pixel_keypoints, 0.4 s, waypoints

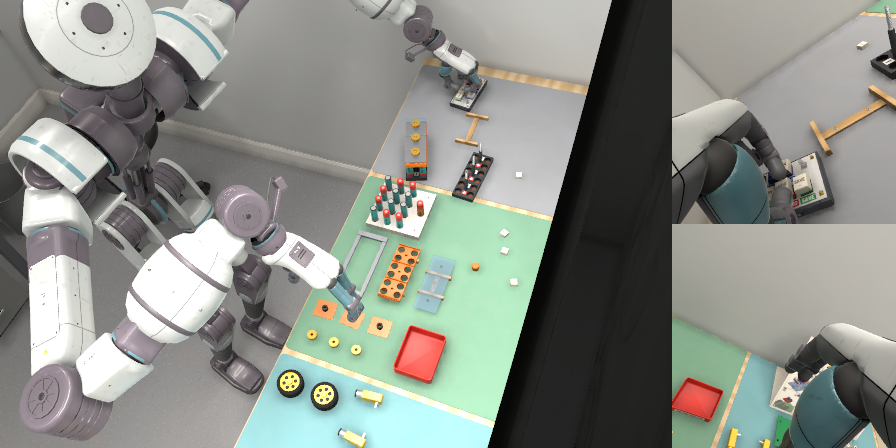R -23 131 1322, 14 56 81, 83 38 -40, 119, tips 21 -14 152, 30 130 154, 6 130 155. L 383 -404 2080, 23 59 78, -90 -17 40, 2, tips 24 -42 134, 27 -73 136, 9 -56 78. Base. Camera 1558, -14 -56 -82

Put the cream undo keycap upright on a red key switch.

R477552500i500500500m500500500 L621256502622301501627302503t501493497i501507497m500500500 B500500500
